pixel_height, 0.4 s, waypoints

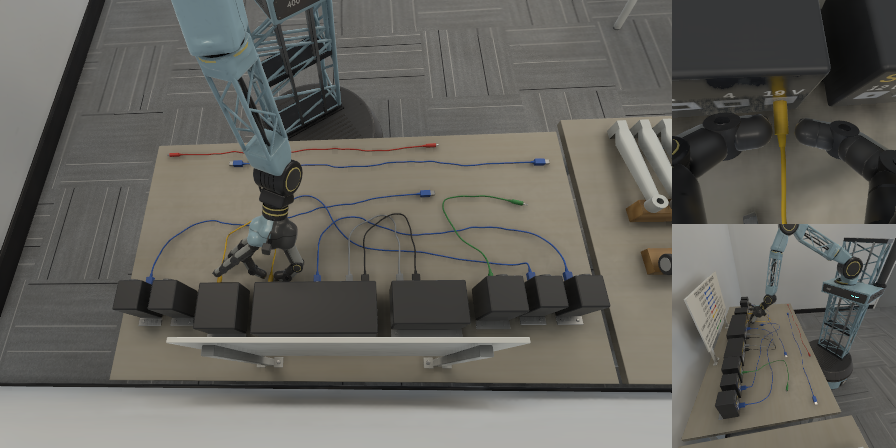R -234 933 241, -20 74 -65, -98 -12 16, 17, tips 0 -21 158, 30 123 158, 0 19 161, -30 119 161. Base. Camera 976, -7 92 38, 100 7 0

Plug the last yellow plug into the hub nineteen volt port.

R269275034501495506499t500501500i500501499m500500500r500505496 B500500500
